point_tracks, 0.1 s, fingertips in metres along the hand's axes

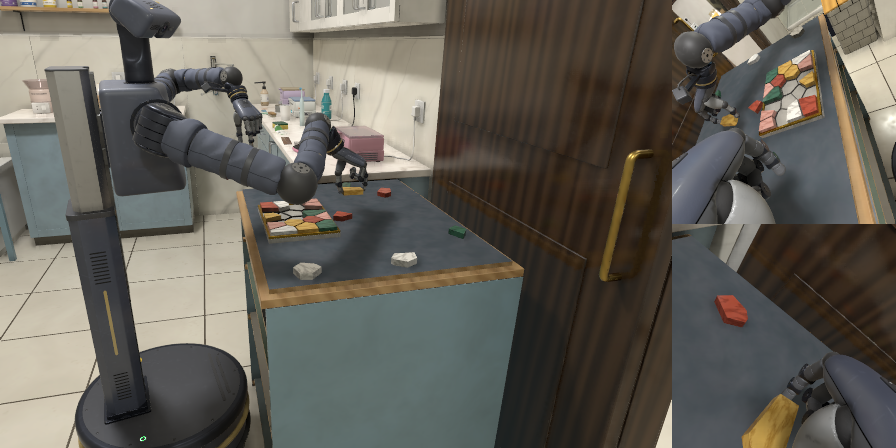R 49 -109 1426, 1 93 37, 96 -11 24, 37, tips 15 11 125, 15 81 125, 6 45 63, -10 41 57, -22 41 51. L -299 -274 1563, -1 93 36, -61 -29 73, 40, tips 15 -9 125, 15 -85 126, 7 -44 74, -10 -41 66, -21 -39 60. Base. Camera 1334, 1 -93 -36
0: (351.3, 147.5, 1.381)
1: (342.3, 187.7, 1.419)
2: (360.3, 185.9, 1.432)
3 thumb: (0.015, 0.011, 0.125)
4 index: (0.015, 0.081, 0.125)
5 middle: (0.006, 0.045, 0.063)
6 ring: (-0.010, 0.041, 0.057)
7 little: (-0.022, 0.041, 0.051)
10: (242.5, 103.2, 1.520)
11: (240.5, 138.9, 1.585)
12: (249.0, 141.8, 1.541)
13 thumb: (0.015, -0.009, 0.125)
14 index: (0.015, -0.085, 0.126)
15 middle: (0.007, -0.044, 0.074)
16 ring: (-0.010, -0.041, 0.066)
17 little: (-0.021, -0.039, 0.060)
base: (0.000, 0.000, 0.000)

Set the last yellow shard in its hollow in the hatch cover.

0: (336.6, 149.1, 1.359)
1: (330.1, 189.5, 1.399)
2: (343.5, 188.4, 1.408)
3 thumb: (0.016, 0.024, 0.123)
4 index: (0.016, 0.069, 0.124)
5 middle: (0.006, 0.044, 0.064)
6 ring: (-0.010, 0.042, 0.057)
7 little: (-0.021, 0.041, 0.051)
10: (242.5, 103.2, 1.519)
11: (240.4, 138.9, 1.585)
12: (249.0, 141.8, 1.541)
16 ring: (-0.010, -0.041, 0.065)
